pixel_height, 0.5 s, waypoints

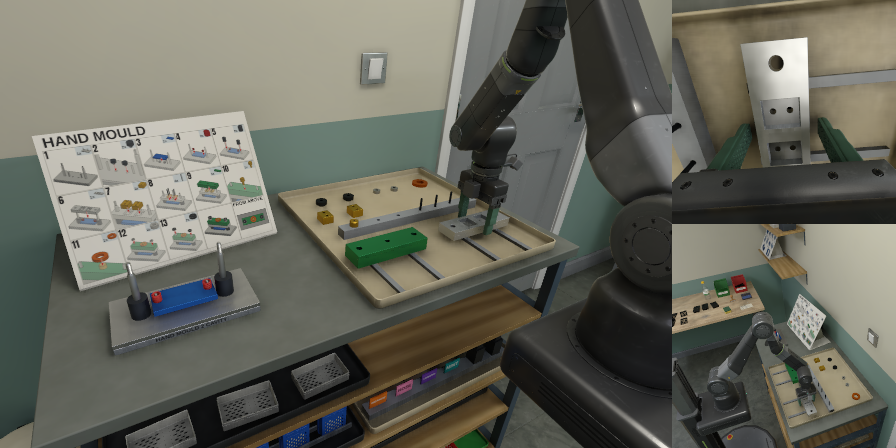R 357 470 886, 0 100 0, 46 0 -89, 76. Base. Camera 499, 1 48 88, 100 -3 0

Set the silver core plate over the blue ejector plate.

R474221030500500500469 B500500500
